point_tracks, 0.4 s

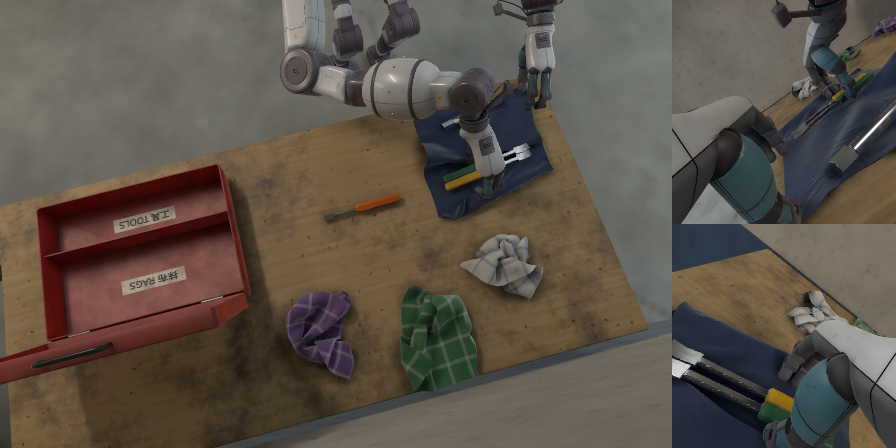R 364 -128 1280, 2 29 96, 33 90 -28, 60, tips 22 17 153, 30 96 154, 5 97 154. L 505 -342 1323, 7 66 74, -7 -74 67, 60, tips 21 -18 153, 30 -98 155, 6 -98 154. Base. Camera 2020, -4 -29 -96
0: (490.1, 152.8, 1.166)
1: (471.0, 159.3, 1.292)
2: (483.8, 186.4, 1.269)
3: (0.022, 0.017, 0.153)
4: (0.030, 0.096, 0.154)
5: (0.005, 0.097, 0.154)
10: (536.7, 51.9, 1.234)
11: (521.4, 85.1, 1.350)
12: (531.3, 102.4, 1.296)
13: (0.021, -0.018, 0.153)
14: (0.030, -0.098, 0.155)
15: (0.006, -0.098, 0.154)
base: (0.000, 0.000, 0.000)

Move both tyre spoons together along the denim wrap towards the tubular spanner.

0: (490.6, 156.4, 1.165)
1: (471.5, 162.9, 1.291)
2: (484.1, 189.5, 1.269)
3: (0.022, 0.020, 0.153)
4: (0.030, 0.100, 0.155)
10: (536.8, 52.2, 1.234)
11: (521.4, 85.2, 1.351)
12: (531.4, 102.9, 1.296)
13: (0.021, -0.016, 0.153)
